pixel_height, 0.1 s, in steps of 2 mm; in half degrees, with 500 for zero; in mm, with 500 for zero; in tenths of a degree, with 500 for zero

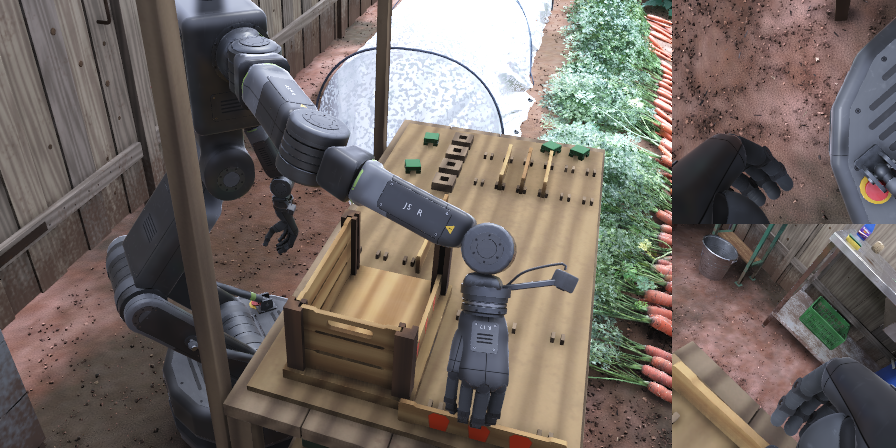R 198 729 596, 0 100 0, -18 0 -98, 16, tips 15 31 124, 21 63 125, 4 63 125, -12 63 122, -27 65 109. L -210 1260 1679, -61 76 -22, -72 -65 -24, 42, tips 15 -18 125, 21 -75 125, 4 -75 125, -12 -76 122, -27 -78 109. Base. Camera 1672, -1 57 82, 100 1 0

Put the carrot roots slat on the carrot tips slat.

R483408470500500500499m500499500r500500500 L273245206500500500499t500500499i500500500m500500500r500500500l500500500 B500500500
